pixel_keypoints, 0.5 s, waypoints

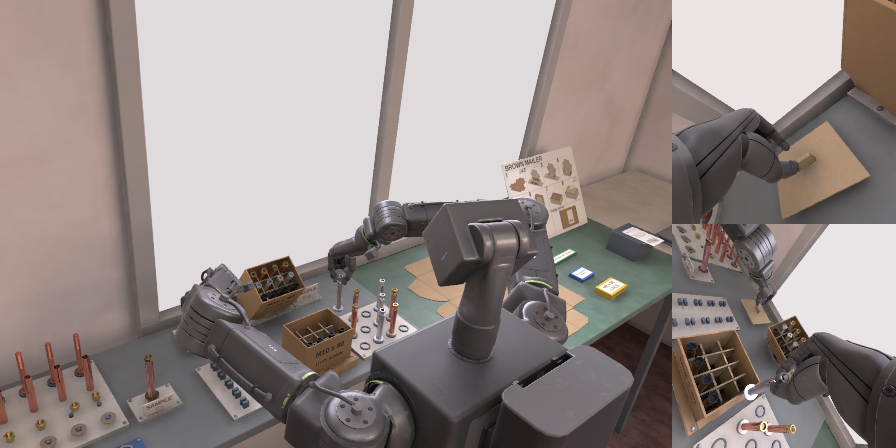R 9 128 1368, -8 88 47, -91 -26 33, 2, tips 13 28 104, 14 49 106, 6 37 53, -8 34 48, -18 34 43. L -326 228 1424, -14 84 53, 67 47 -57, 9, tips 13 -24 105, 13 -54 106, 6 -36 63, -8 -34 56, -18 -33 50. Base. Camera 952, 8 -88 -46

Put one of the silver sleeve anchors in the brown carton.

R504523483503593483497589482t501510497i501490497m500500500r499501499l500501499 L366581500t500500500i500500500m500500500r499500500l500500500
